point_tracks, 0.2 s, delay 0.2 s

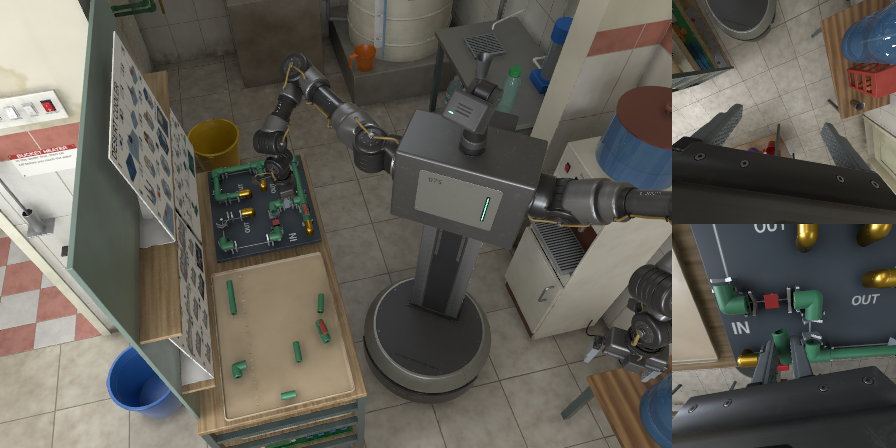R -175 -77 1837, 3 59 81, -36 -75 56, 19. L 622 315 1168, 3 59 81, 92 29 -25, 110. Camera 1549, -3 -59 -81
0: (280.9, 178.2, 1.740)
1: (286.6, 204.8, 1.826)
2: (283.2, 196.8, 1.848)
10: (639.2, 343.3, 1.070)
11: (647.2, 375.6, 1.151)
12: (585.1, 354.7, 1.184)

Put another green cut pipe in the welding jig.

0: (281.3, 170.7, 1.783)
1: (285.8, 196.2, 1.872)
2: (284.3, 190.0, 1.889)
